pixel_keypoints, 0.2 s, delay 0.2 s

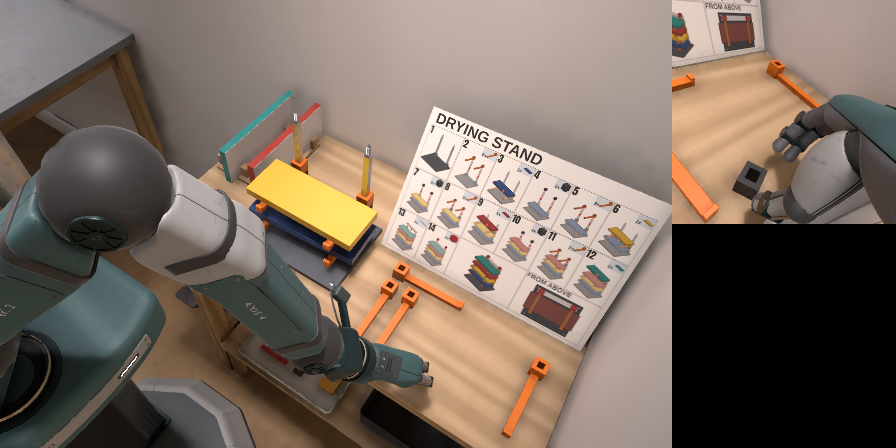R 100 240 851, 8 35 93, 96 23 -17, 45, tips 15 17 125, 24 77 125, 6 77 126. Base. Camera 874, 1 -61 -79

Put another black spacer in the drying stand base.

R562700541540703535580718536t500500500i500500500m500500500 B500500500
